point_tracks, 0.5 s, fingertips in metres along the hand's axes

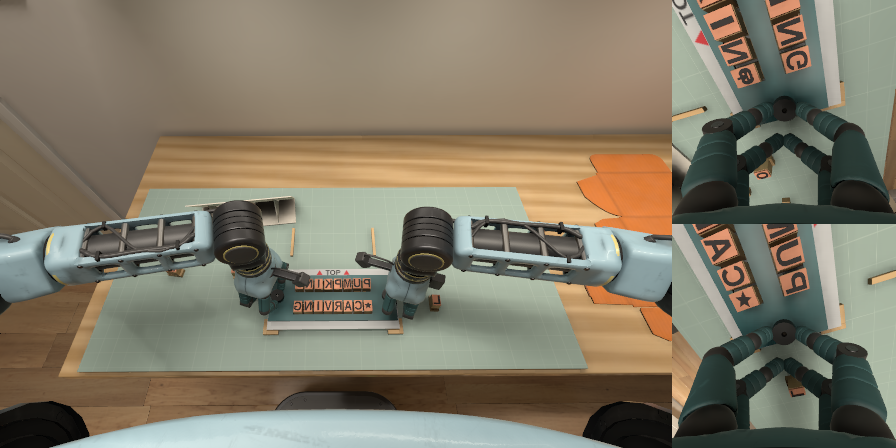R 120 139 605, 0 54 84, 29 -81 51, 19, tips 19 -17 130, 19 18 131, -19 6 127, -19 -7 127. L -131 131 610, 0 54 84, -29 81 -52, 19, tips 19 18 131, 19 -17 131, -19 -6 127, -19 6 127. Base. Head 0 57. Camera 1430, 0 -54 -84
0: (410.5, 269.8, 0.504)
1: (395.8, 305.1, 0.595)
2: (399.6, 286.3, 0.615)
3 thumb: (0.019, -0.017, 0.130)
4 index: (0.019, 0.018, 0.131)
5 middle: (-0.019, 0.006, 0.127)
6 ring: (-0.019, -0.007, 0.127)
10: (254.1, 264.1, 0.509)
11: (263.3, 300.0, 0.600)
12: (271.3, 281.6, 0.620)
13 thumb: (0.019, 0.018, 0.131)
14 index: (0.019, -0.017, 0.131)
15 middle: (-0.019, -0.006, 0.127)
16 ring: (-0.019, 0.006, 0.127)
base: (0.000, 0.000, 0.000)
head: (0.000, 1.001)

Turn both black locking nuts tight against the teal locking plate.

0: (401.7, 277.3, 0.497)
1: (384.1, 302.9, 0.597)
2: (396.6, 301.3, 0.599)
3 thumb: (0.019, -0.008, 0.127)
4 index: (0.019, 0.002, 0.124)
5 middle: (-0.019, 0.001, 0.125)
6 ring: (-0.019, -0.002, 0.125)
10: (264.1, 256.5, 0.516)
11: (269.3, 284.7, 0.616)
12: (281.8, 283.1, 0.618)
13 thumb: (0.019, 0.006, 0.127)
14 index: (0.019, 0.000, 0.124)
15 middle: (-0.019, -0.002, 0.125)
16 ring: (-0.019, 0.001, 0.125)
